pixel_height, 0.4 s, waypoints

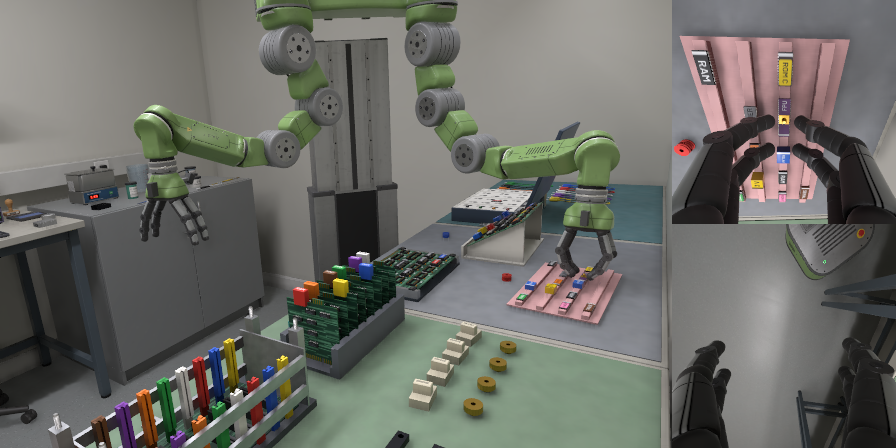R -399 284 1059, 0 100 0, 92 0 -38, 126, tips 18 -74 147, 18 74 147, -18 74 147, -18 -74 147. L 511 390 954, -8 99 -11, 78 0 -62, 21, tips 18 19 146, 18 -18 146, -18 -18 147, -18 18 146. Base. Camera 425, -2 26 97, 100 6 0

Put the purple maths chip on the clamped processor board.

Rm500500500 L582276021500499501498t500498500i500502500m500503500r500498500 B500500500
